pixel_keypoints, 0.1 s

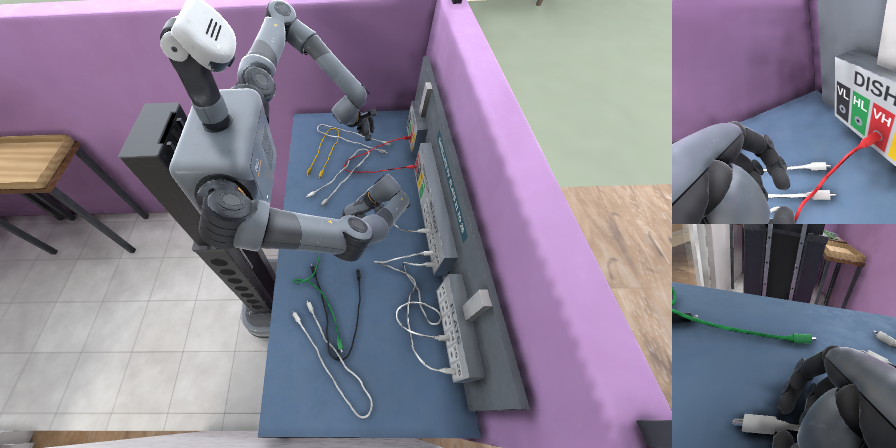R 60 28 1143, -3 84 54, -95 -19 25, 6, tips 17 30 107, 25 62 108, 6 44 75, -13 41 67. L 137 -351 1214, 42 58 70, -11 79 -60, 6, tips 17 -31 108, 25 -62 109, 6 -44 75, -13 -41 67. Base. Camera 984, -4 -53 -85

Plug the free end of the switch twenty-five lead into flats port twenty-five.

R517469502518512502511510502t500499500i500500500m500500500r500500500 L522329500t500500500i500500500m500500500r500500499 B500500500
